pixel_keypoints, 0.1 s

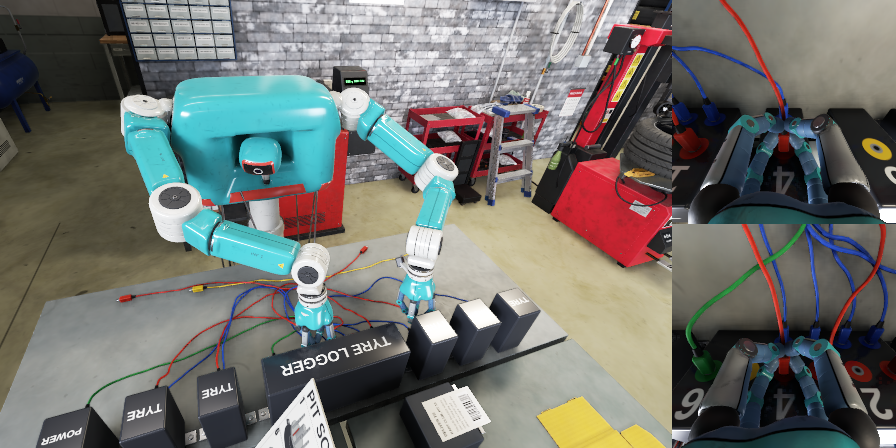R -47 271 763, 1 89 46, 91 18 -38, 9, tips 0 -7 119, 8 0 119, 0 15 123, -15 0 123. L 196 230 843, 0 88 47, 42 -43 80, 10, tips 0 8 120, 8 0 119, 0 -15 123, -15 0 123. Base. Camera 1591, 6 -80 -60

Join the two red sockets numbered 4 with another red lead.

R476613501475672498482676503t500508493i482500487m500475481r525500481 L582577501576630496575638506t500491493i486500490m500523485r524500484 B500500500
